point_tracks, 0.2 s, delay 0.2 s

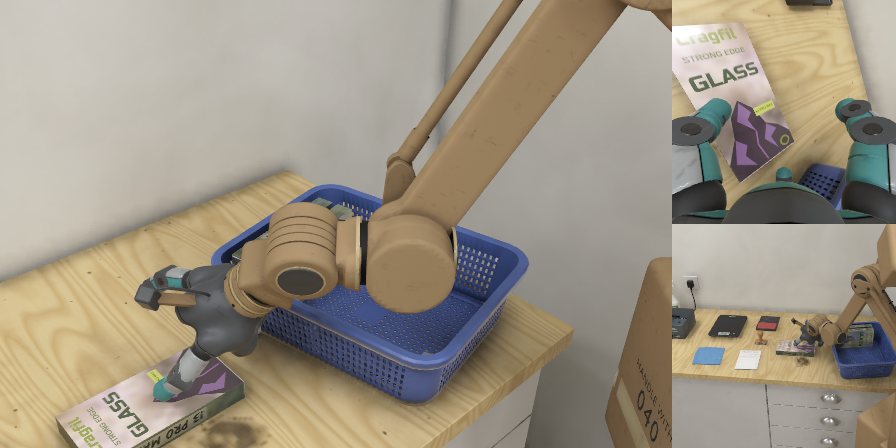R -169 129 826, -63 47 61, 17 -68 71, 115, tips 0 -68 121, 58 34 121, -59 34 121. Camera 625, 1 -85 -53
0: (245.5, 292.3, 0.752)
1: (167.1, 385.5, 0.778)
2: (204.8, 291.6, 0.874)
3: (0.000, -0.068, 0.121)
4: (0.058, 0.034, 0.121)
5: (-0.059, 0.034, 0.121)

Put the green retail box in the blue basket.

0: (240.2, 286.2, 0.758)
1: (172.0, 401.3, 0.762)
2: (175.4, 289.4, 0.865)
3: (0.000, -0.076, 0.119)
4: (0.065, 0.038, 0.120)
5: (-0.066, 0.038, 0.120)
